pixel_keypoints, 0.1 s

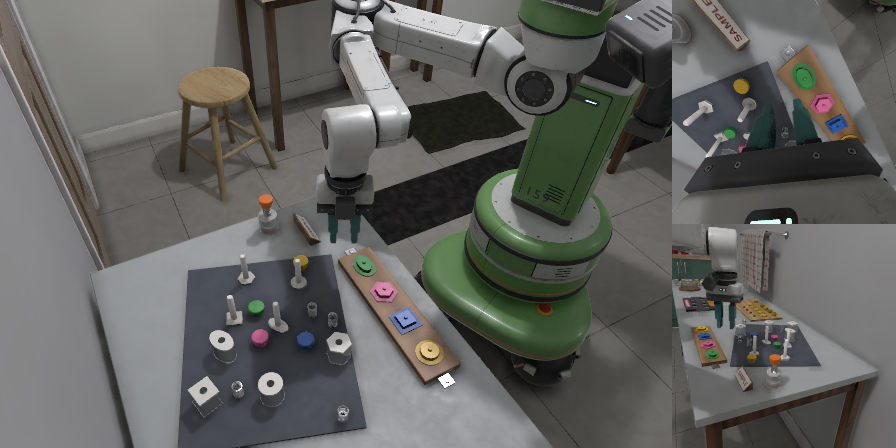R 14 18 958, -1 71 70, 100 1 1, 27. Base. Camera 802, 1 -71 -70

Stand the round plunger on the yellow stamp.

R491440490479513494504518489
